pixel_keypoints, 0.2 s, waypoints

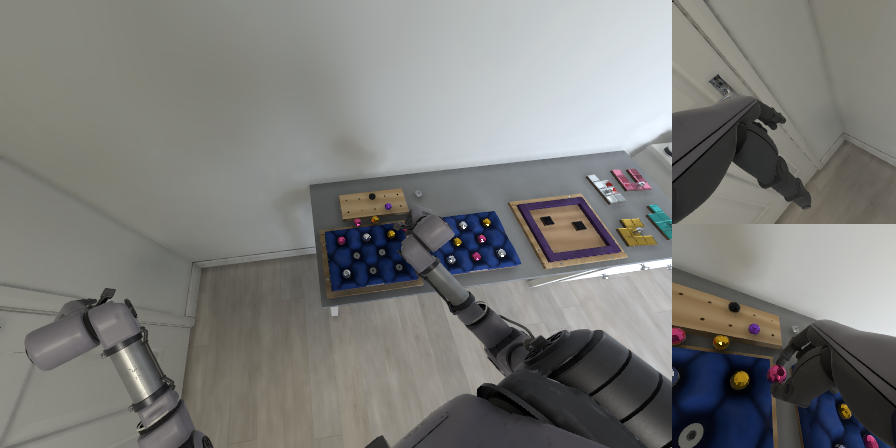R 246 12 788, -7 44 90, 33 -84 43, 12, tips 14 27 124, 22 65 126, 5 44 64, -12 42 57, -28 39 52. L -581 225 596, -5 32 94, 97 25 -3, 96, tips 15 12 123, 26 -105 124, 5 -106 125, -16 -106 122, -40 -102 103. Base. Camera 802, 0 -45 -89

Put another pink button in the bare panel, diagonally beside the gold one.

R575491486562520490563512484t501507498i499493498m500500500r500500500l500499501 L225632500t500500500 B500500500
